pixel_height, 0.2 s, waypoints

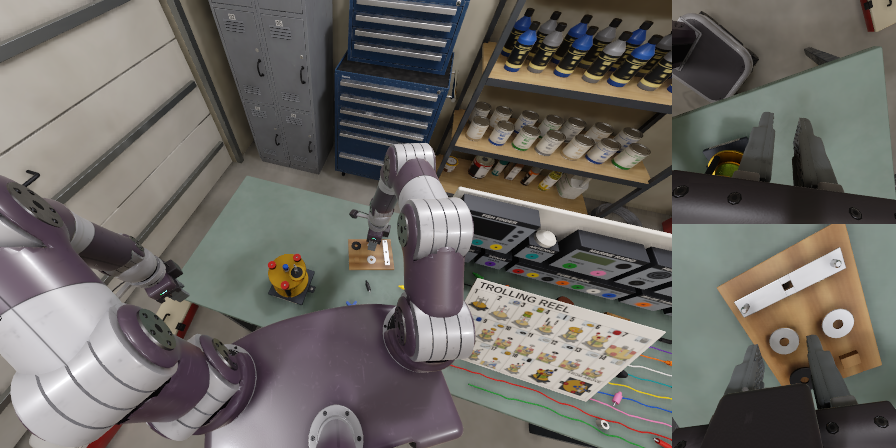R 141 843 463, 0 100 0, -27 0 -96, 44. L -410 655 210, -1 100 0, -67 -1 74, 22. Base. Camera 896, 0 84 54, 100 0 0

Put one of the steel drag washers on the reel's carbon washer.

R372243032500500500500 L178291240500499500500 B500500500
